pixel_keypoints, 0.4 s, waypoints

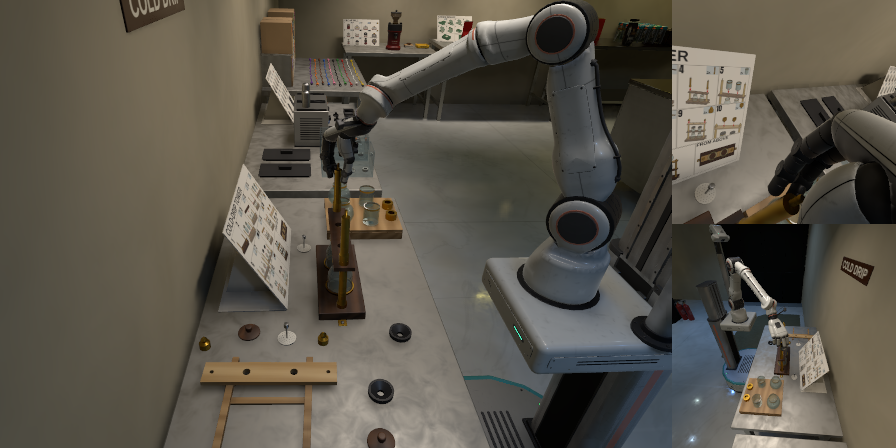R 7 -148 1255, -2 85 53, -60 -43 67, 31, tips 22 40 177, 33 92 178, 8 93 178, -14 57 94, -31 56 84. Base. Camera 840, 3 -85 -53

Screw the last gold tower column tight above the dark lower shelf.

R503366501509426509495421493t500500500m500501500r500500499l501500500 B500500500
